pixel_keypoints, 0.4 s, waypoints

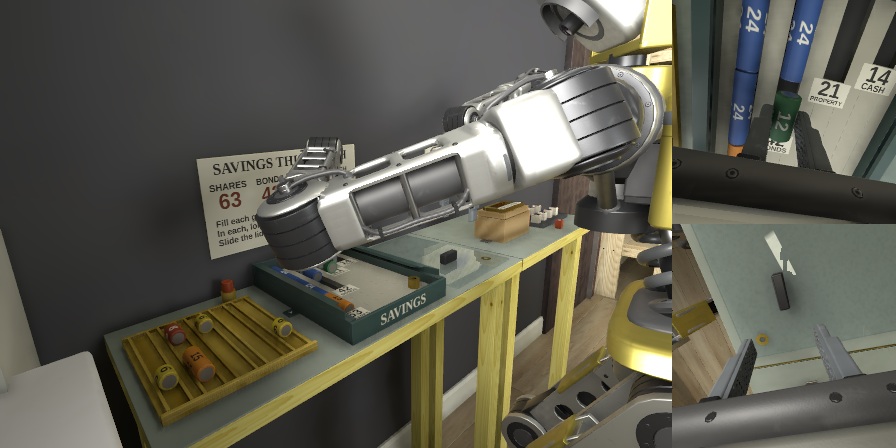R 284 -24 863, 6 97 25, -65 -15 74, 61. L -22 71 744, 0 95 31, 77 -20 60, 24. Base. Camera 1125, -5 -97 -25

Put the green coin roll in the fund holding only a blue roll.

R622406500 L487471506492555497484559516 B500500500
